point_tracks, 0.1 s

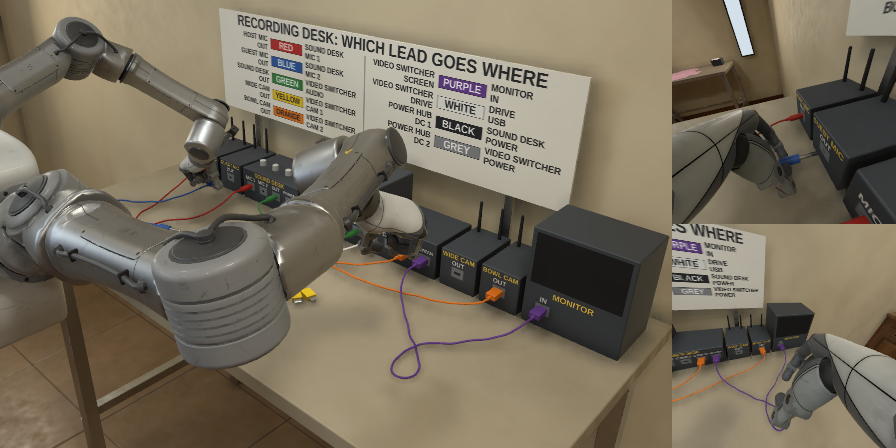R 84 40 1060, -6 62 79, 99 -5 11, 10, tips 17 32 122, 18 69 124, 7 47 80, -11 43 71. L -324 -99 1766, 26 66 71, 78 29 -56, 1, tips 18 -39 123, 20 -62 123, 7 -49 67, -11 -47 60. Base. Camera 1609, 0 -89 -45
0: (398.3, 199.5, 0.966)
1: (378.9, 249.2, 1.058)
2: (397.7, 248.2, 1.062)
3: (0.017, 0.032, 0.122)
4: (0.018, 0.069, 0.124)
5: (0.007, 0.047, 0.080)
6: (-0.011, 0.043, 0.071)
10: (192.1, 151.4, 1.681)
11: (213.8, 186.0, 1.760)
12: (208.4, 184.0, 1.772)
13: (0.018, -0.039, 0.123)
14: (0.020, -0.062, 0.123)
15: (0.007, -0.049, 0.067)
16: (-0.011, -0.047, 0.060)
base: (0.000, 0.000, 0.000)

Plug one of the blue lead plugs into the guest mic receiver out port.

0: (398.4, 199.5, 0.966)
1: (379.1, 249.3, 1.058)
2: (397.8, 248.2, 1.062)
6: (-0.011, 0.043, 0.072)
10: (195.6, 150.3, 1.687)
11: (216.7, 184.9, 1.766)
12: (211.4, 183.0, 1.777)
13: (0.018, -0.049, 0.119)
14: (0.021, -0.053, 0.119)
16: (-0.011, -0.046, 0.060)
